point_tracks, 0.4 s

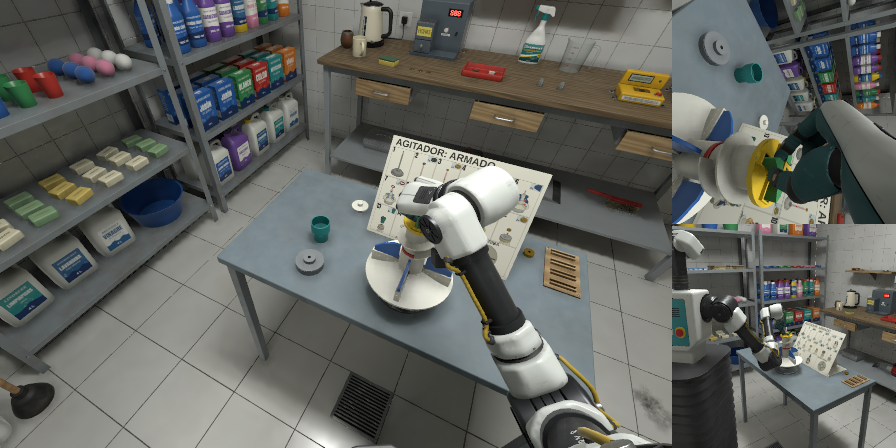R 175 -10 674, 31 28 91, -83 -39 40, 2, tips 15 34 124, 16 56 125, 7 46 63, -10 43 56, -22 42 51. Base. Head -18 42. Camera 733, 1 -72 -70
0: (413.6, 197.8, 0.565)
1: (423.4, 220.1, 0.669)
2: (413.8, 216.1, 0.678)
3: (0.015, 0.034, 0.124)
4: (0.016, 0.056, 0.125)
5: (0.007, 0.046, 0.063)
6: (-0.010, 0.043, 0.056)
7: (-0.022, 0.042, 0.051)
base: (0.000, 0.000, 0.000)
head: (-0.313, 0.734)

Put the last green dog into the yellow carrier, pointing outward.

0: (421.6, 200.1, 0.562)
1: (424.3, 220.9, 0.671)
2: (415.0, 217.8, 0.677)
3: (0.018, 0.047, 0.120)
4: (0.018, 0.046, 0.121)
5: (0.007, 0.045, 0.063)
